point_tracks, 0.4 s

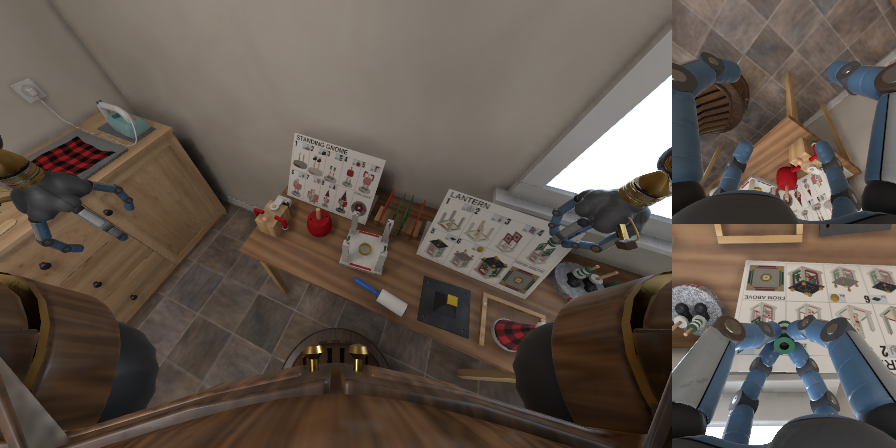R 649 39 642, -1 54 84, -35 -79 51, 17, tips 0 -18 178, 18 0 179, 0 19 178, -18 0 179. L -648 3 624, 0 54 84, -89 -38 24, 130, tips 0 75 179, 74 0 179, 0 -74 179, -75 0 179. Base. Head 0 57. Camera 868, 0 -54 -84
0: (604.4, 212.1, 0.541)
1: (567.2, 242.0, 0.633)
2: (556.1, 231.4, 0.651)
3: (0.000, -0.018, 0.178)
4: (0.018, 0.000, 0.179)
5: (0.000, 0.019, 0.178)
6: (-0.018, 0.000, 0.179)
10: (57.2, 196.5, 0.523)
11: (85.4, 214.3, 0.642)
12: (119.8, 234.7, 0.605)
13: (0.000, 0.075, 0.179)
14: (0.074, 0.000, 0.179)
15: (0.000, -0.074, 0.179)
16: (-0.075, 0.000, 0.179)
base: (0.000, 0.000, 0.000)
head: (-0.001, 0.993)

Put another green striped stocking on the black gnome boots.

0: (657.4, 217.4, 0.534)
1: (610.0, 244.6, 0.629)
2: (602.4, 238.0, 0.641)
3: (0.000, -0.009, 0.174)
4: (0.002, -0.002, 0.170)
5: (0.001, 0.006, 0.171)
6: (-0.002, 0.000, 0.170)
10: (57.4, 196.7, 0.523)
11: (85.6, 214.4, 0.642)
12: (120.1, 234.9, 0.605)
13: (0.000, 0.075, 0.178)
14: (0.075, 0.000, 0.179)
15: (0.000, -0.075, 0.179)
